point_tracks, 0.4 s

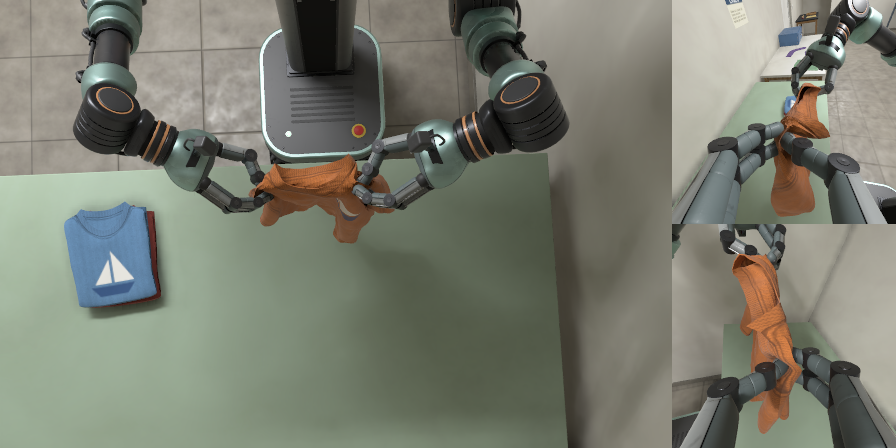R -109 -49 797, 82 38 42, -25 91 -33, 0, tips 0 -3 141, 12 8 144, -12 8 144. L 40 -55 738, -82 33 48, -23 -94 26, 0, tips 0 4 142, 12 -8 145, -12 -8 145. Base. Camera 1215, 1 -6 -100
0: (187.3, 155.9, 0.747)
1: (264.3, 184.7, 0.800)
2: (260.3, 196.5, 0.793)
3: (0.000, -0.003, 0.141)
4: (0.012, 0.008, 0.144)
5: (-0.012, 0.008, 0.144)
10: (442.3, 149.8, 0.681)
11: (362.0, 177.0, 0.741)
12: (365.5, 190.2, 0.736)
13: (0.000, 0.004, 0.142)
14: (0.012, -0.008, 0.145)
15: (-0.012, -0.008, 0.145)
base: (0.000, 0.000, 0.000)

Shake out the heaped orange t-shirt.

0: (176.0, 153.0, 0.704)
1: (256.8, 176.5, 0.769)
2: (254.8, 188.9, 0.762)
3: (0.000, 0.011, 0.133)
4: (0.012, -0.005, 0.139)
5: (-0.012, -0.005, 0.138)
10: (448.9, 142.4, 0.675)
11: (370.0, 168.9, 0.742)
12: (372.1, 181.9, 0.735)
13: (0.000, -0.013, 0.132)
14: (0.012, 0.006, 0.138)
15: (-0.012, 0.007, 0.138)
